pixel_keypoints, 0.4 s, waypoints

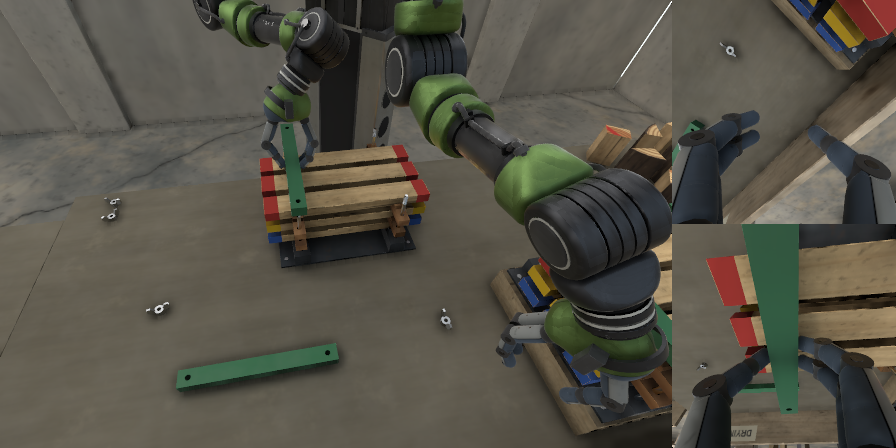R -93 -136 701, 0 82 58, 98 -12 17, 25, tips 0 -22 145, 12 21 146, -12 20 147. L 257 186 413, -3 66 75, 71 54 -45, 53, tips 0 35 145, 12 -35 147, -12 -34 146. Base. Camera 629, 3 -66 -75

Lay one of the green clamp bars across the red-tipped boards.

R450319502448406504462404500t500512496i500491497m500487495 L763661501735755498674686503t500500500i500500500m500500500 B500500500
